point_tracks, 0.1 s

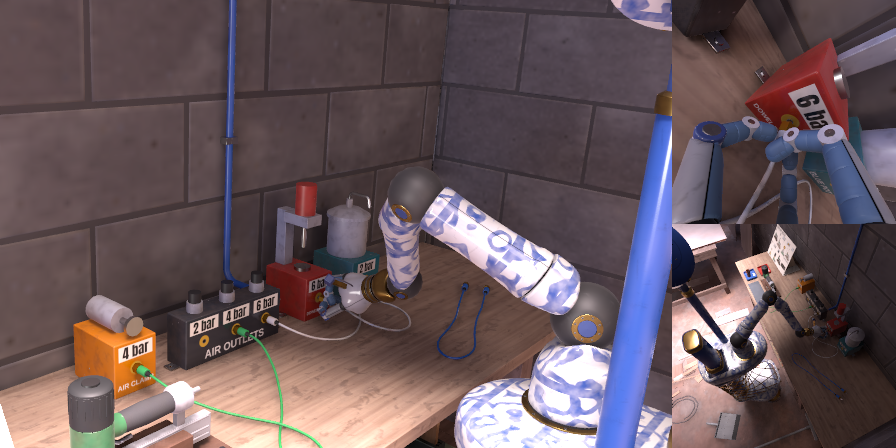R -25 176 1700, -66 23 71, 46 -62 63, 14, tips 0 -17 132, -4 -7 115, -12 15 132. Base. Camera 693, 6 -96 -28
0: (360.1, 290.8, 1.614)
1: (320.9, 304.2, 1.689)
2: (327.8, 294.2, 1.711)
3: (0.000, -0.017, 0.132)
4: (-0.004, -0.007, 0.115)
5: (-0.012, 0.015, 0.132)
base: (0.000, 0.000, 0.000)

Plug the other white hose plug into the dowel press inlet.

0: (364.5, 299.0, 1.620)
1: (320.0, 306.5, 1.687)
2: (330.2, 292.1, 1.715)
3: (0.000, -0.019, 0.133)
4: (0.023, 0.012, 0.133)
5: (-0.018, 0.012, 0.132)
